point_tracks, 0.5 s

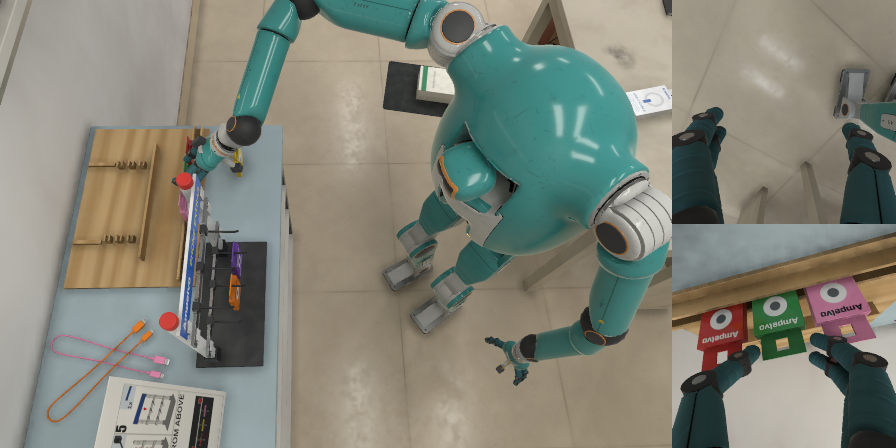R -365 -131 1166, -73 30 62, -9 85 -52, 54, tips 0 -35 146, 12 36 147, -12 36 147. L 532 432 1533, -3 40 92, -55 -77 32, 126, tips 0 75 145, 12 -74 147, -12 -74 147. Base. Camera 1916, 3 -40 -92
0: (212.4, 149.3, 1.092)
1: (187.7, 156.9, 1.185)
2: (180.1, 181.4, 1.147)
3: (0.000, -0.035, 0.146)
4: (0.012, 0.036, 0.147)
5: (-0.012, 0.036, 0.147)
10: (516.8, 353.3, 1.423)
11: (487.8, 339.5, 1.557)
12: (518.1, 379.2, 1.510)
13: (0.000, 0.075, 0.145)
14: (0.012, -0.074, 0.147)
15: (-0.012, -0.074, 0.147)
base: (0.000, 0.000, 0.000)

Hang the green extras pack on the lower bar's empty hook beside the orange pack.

0: (211.7, 149.7, 1.094)
1: (186.7, 158.5, 1.185)
2: (179.8, 180.5, 1.151)
3: (0.000, -0.030, 0.146)
4: (0.012, 0.031, 0.147)
5: (-0.012, 0.036, 0.146)
10: (516.9, 353.3, 1.424)
11: (487.8, 339.4, 1.557)
12: (518.1, 379.2, 1.510)
